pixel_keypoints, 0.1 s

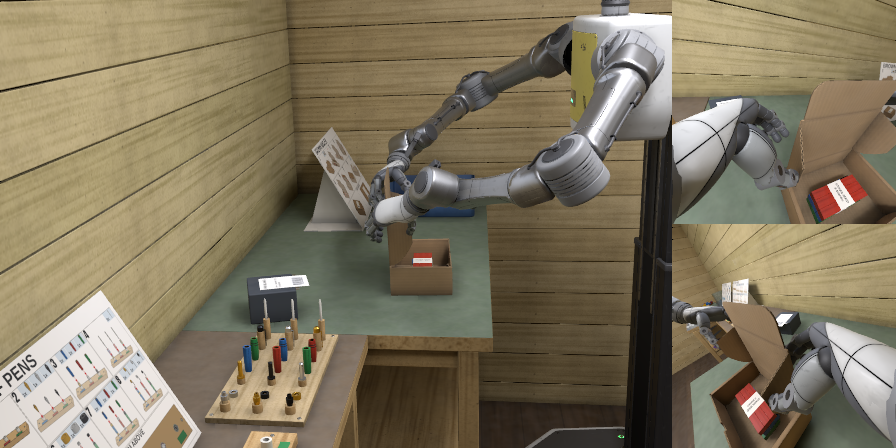R 164 -54 2133, 32 80 -51, -93 15 -34, 56, tips 13 15 134, 24 87 136, 7 86 135, -11 87 131. L 140 13 1912, 16 52 84, 98 -1 -18, 54, tips 13 -16 134, 25 -86 135, 6 -86 135, -11 -87 131. Base. Camera 720, -5 -96 -27

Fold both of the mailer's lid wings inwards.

R545417500571467499551472501t500503500i501498500r500499500 L552466500571507501543507500t500498500i500501500m500500500r500500500 B500500500
